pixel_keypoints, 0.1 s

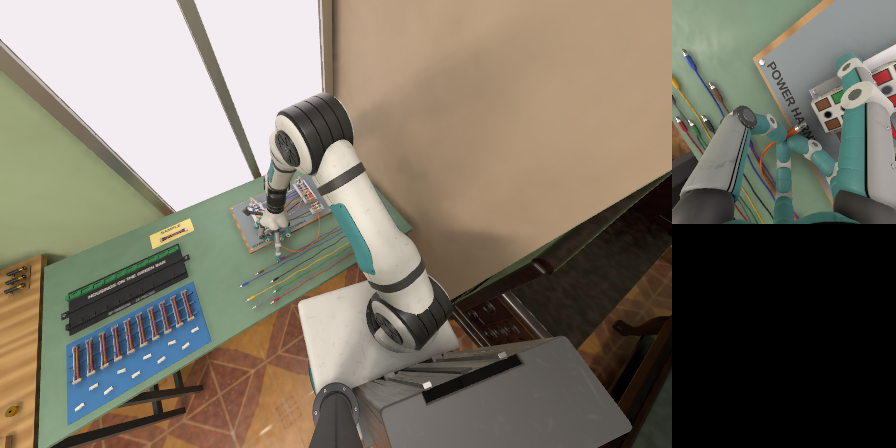R -241 58 905, -21 74 64, 77 -28 57, 4, tips 0 -9 132, 90 -29 145, 7 9 133, -6 8 133, -88 -29 145. Base. Camera 832, 0 -52 -85

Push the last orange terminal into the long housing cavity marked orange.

R439485505435520509438519502t500504497i500500500m497496497r503497497l500500500 B500500500
